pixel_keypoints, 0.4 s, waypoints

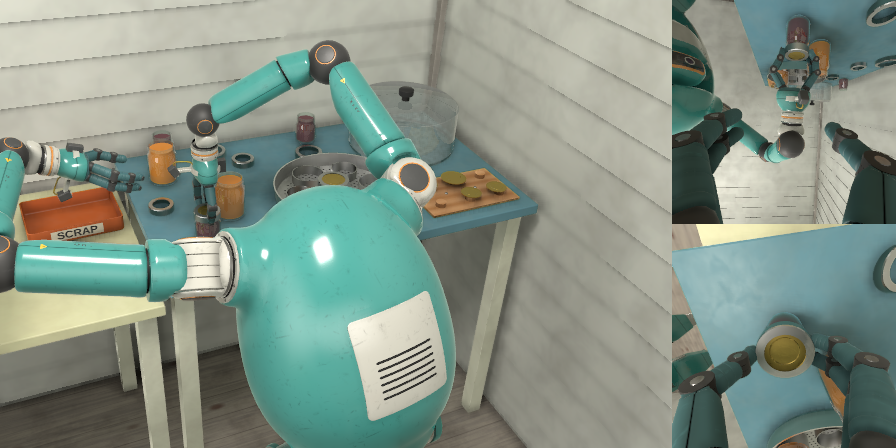R -301 -31 1787, -5 83 56, -36 -54 77, 54, tips 0 -35 145, 12 36 146, -12 35 146. L -437 -113 1600, 80 7 59, -49 -50 72, 91, tips 0 55 145, 12 -53 146, -12 -54 146. Base. Camera 1058, 5 -83 -55

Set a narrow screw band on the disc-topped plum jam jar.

R370399494378476499367458490t500535488i500472493m500471493 L235408501286403498299434504t500494500i500507500m500506500 B500500500
